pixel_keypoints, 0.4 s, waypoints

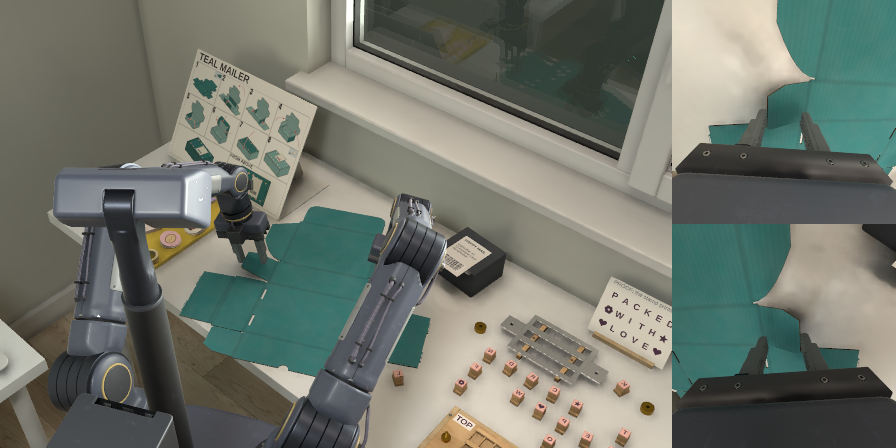R 112 133 1802, -18 70 69, 95 32 -8, 44. L -192 76 1866, 17 77 62, 95 5 -32, 46. Base. Camera 1343, 0 -75 -66

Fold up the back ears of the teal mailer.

R570532496538575494561591498 L395483500427542495405545497 B500500500
